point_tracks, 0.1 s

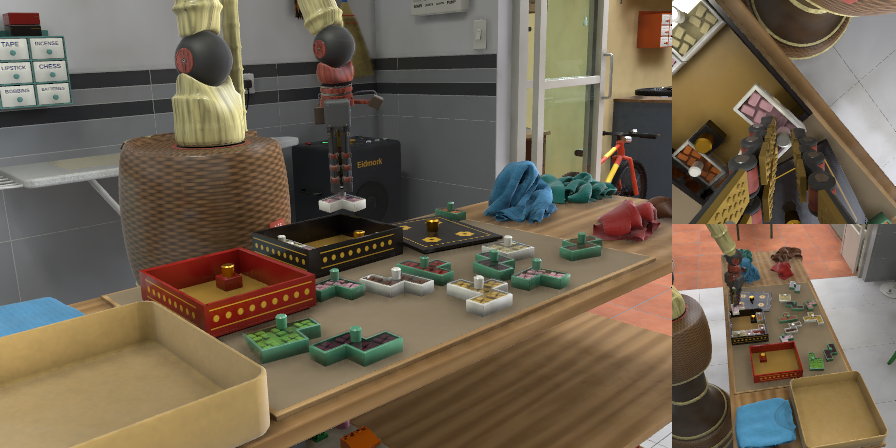R 12 -89 1432, 6 94 35, 0 -35 94, 13. Base. Camera 398, -4 -97 -24
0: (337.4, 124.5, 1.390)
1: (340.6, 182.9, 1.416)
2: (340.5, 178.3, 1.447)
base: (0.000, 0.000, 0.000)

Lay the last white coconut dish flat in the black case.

0: (333.5, 135.4, 1.397)
1: (336.0, 192.4, 1.430)
2: (336.8, 189.5, 1.449)
